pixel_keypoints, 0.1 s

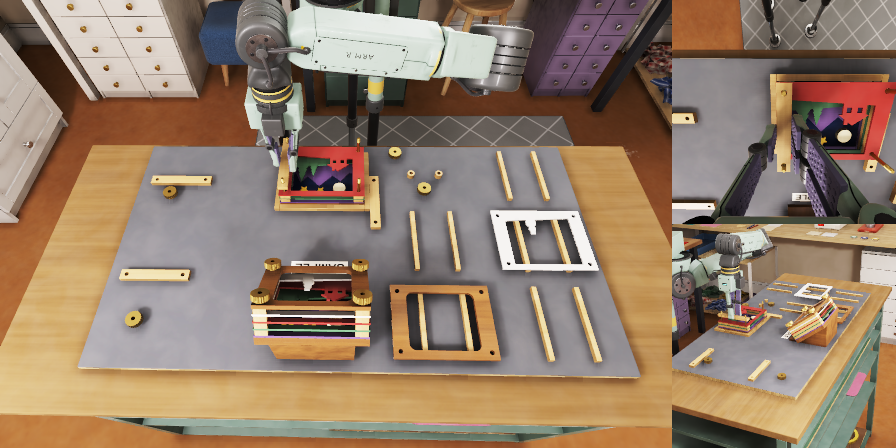R -95 -125 741, 1 53 85, 100 1 -2, 17. Base. Camera 1508, -2 -53 -85

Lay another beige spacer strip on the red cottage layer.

R439328507440401506457402506 B500500500
